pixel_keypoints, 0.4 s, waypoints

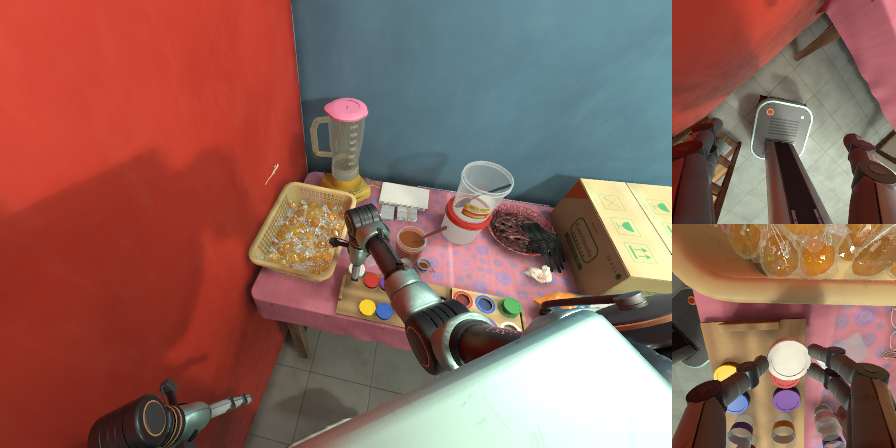R 63 136 903, 0 62 79, 21 -77 60, 40, tips 0 -24 145, 12 33 146, -12 32 146. L -249 404 615, 15 51 85, 83 -53 17, 126, tips 0 75 145, 12 -74 147, -12 -74 147. Base. Camera 863, 0 -62 -79

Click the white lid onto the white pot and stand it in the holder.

R545523488543568494539548484t500528488i500475493m500478494 L344798500 B500500500
